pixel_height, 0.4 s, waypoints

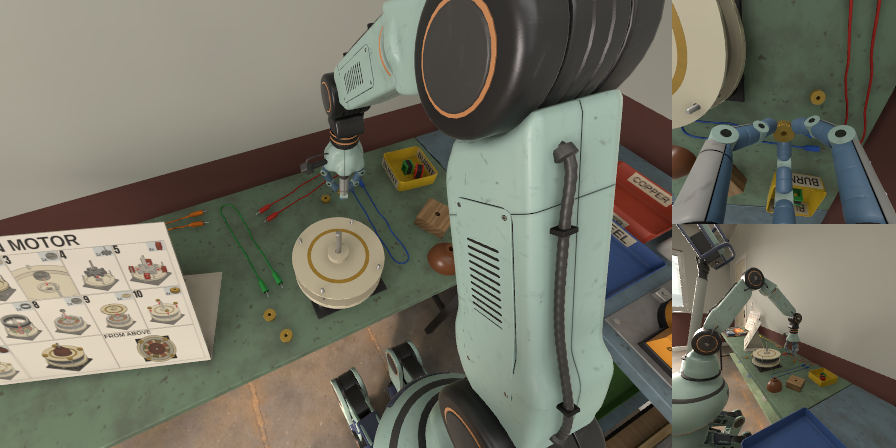R 17 529 474, 0 100 0, -1 0 100, 20, tips 0 -18 146, 16 9 145, -15 9 146. Base. Head -25 55. Camera 623, 0 82 57, 100 0 0

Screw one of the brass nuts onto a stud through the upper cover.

R341176144499401500485t500512495i487492493m514490492 B500500500 E499500
